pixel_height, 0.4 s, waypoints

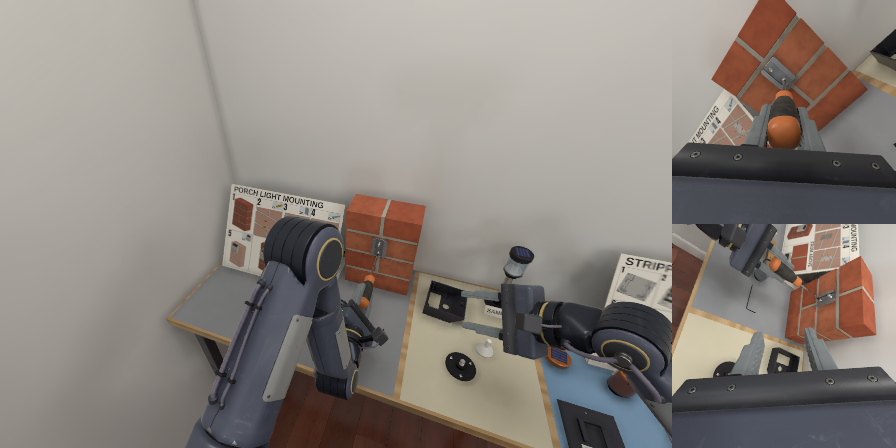R 258 461 347, -52 58 62, 5 -71 70, 48. L 74 582 490, 33 0 95, 55 82 -19, 29. Base. Camera 746, 0 59 81, 100 0 0

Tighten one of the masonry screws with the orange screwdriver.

R469309285 L363294164495500487471 B500500500
